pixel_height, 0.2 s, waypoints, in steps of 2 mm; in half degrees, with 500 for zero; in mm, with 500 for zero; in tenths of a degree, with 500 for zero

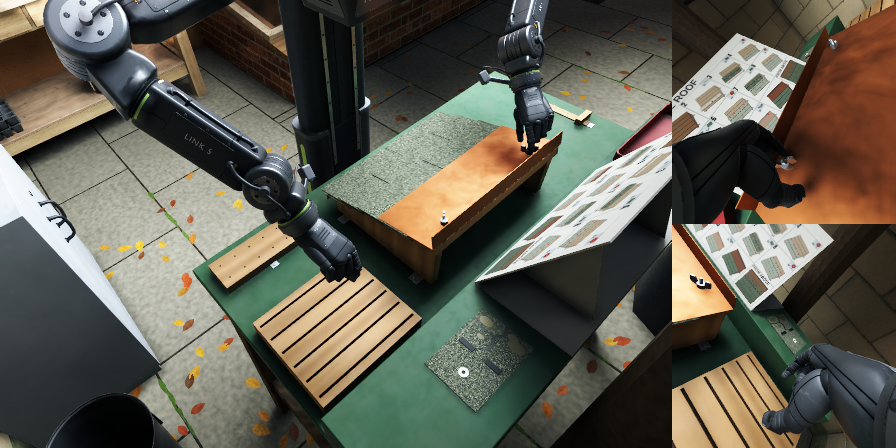R -44 624 429, 0 100 1, 84 0 -54, 29, tips 12 10 104, 13 68 105, 5 36 62, -8 34 56, -18 33 50. L 364 660 763, 13 98 -14, -8 16 98, 26, tips 13 -13 104, 13 -66 105, 5 -36 62, -8 -34 55, -18 -32 50. Base. Camera 1625, -6 76 65, 100 8 0

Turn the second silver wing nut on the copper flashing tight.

R337269501499500500499t500500500i500500500m500500499r500500499l500500500 L518142481500499500499t500499500i500499500m500500500r500499499l500500500 B500500500
